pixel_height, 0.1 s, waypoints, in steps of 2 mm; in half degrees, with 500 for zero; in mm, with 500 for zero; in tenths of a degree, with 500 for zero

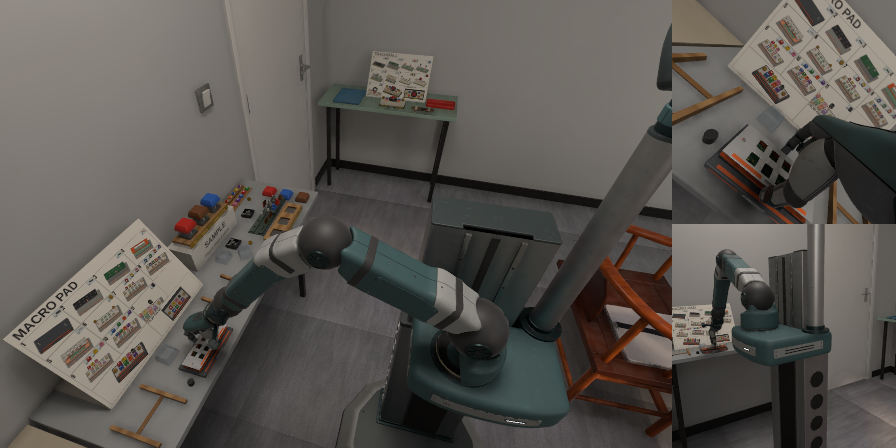R -369 902 525, -1 100 -3, -96 0 28, 35, tips 15 11 125, 15 78 125, 6 44 66. Base. Camera 1691, 0 65 76, 100 -1 0

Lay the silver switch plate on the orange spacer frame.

R203342394500501501485t501506500i501496500m500500500 B501500500
